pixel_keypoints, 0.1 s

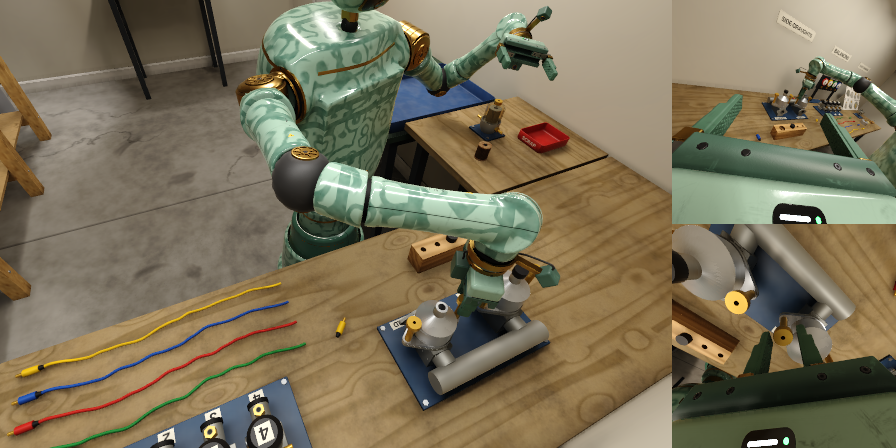R 231 136 637, -2 67 74, -22 72 -65, 34. L 473 -380 868, -12 78 -62, -98 -20 -7, 110. Base. Camera 701, 3 -68 -74

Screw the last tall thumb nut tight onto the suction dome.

R649552500619593500635631501 L681234500
